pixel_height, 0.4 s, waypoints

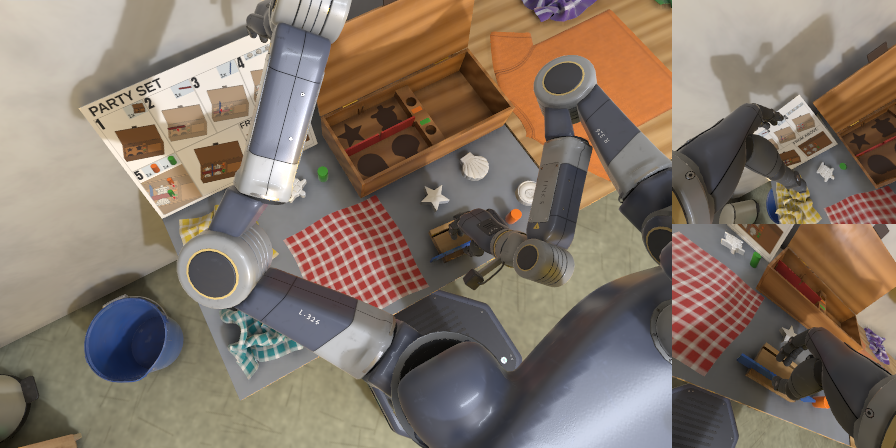R 260 868 251, 0 100 0, -44 0 90, 23, tips 15 28 124, 24 66 126, 6 66 125, -10 40 66, -21 39 60. L -69 528 448, 0 100 0, 47 0 -88, 96, tips 15 12 123, 21 -106 124, 4 -106 125, -13 -107 122, -28 -104 102. Base. Camera 946, -1 95 32, 100 1 0

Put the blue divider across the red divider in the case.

R457246042500502500499t500500500i500500500m500499500l501500499 L295057418500500500500
